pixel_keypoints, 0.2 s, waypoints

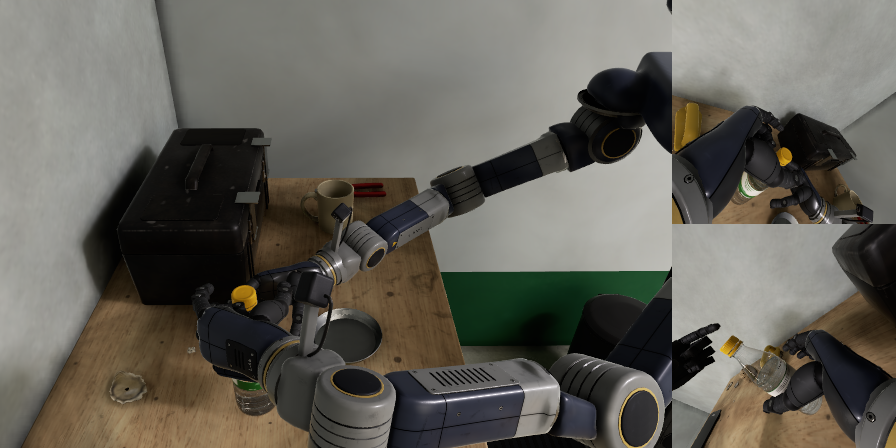R -107 146 742, -19 64 -74, -98 -11 16, 86, tips 15 -3 125, 21 97 125, 4 99 125, -12 99 122, -28 101 104. L -108 79 612, -3 -34 94, 100 -2 3, 51, tips 15 -2 125, 15 -91 126, 6 -44 74, -10 -40 66, -22 -39 59. Camera 663, 0 -82 -57

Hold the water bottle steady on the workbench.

R436603448441708443381695440t500511500i500489500m500488500r500488500l501493503 L392683500436597500380599500t500500500i500500500m501500500r500500500l500500500
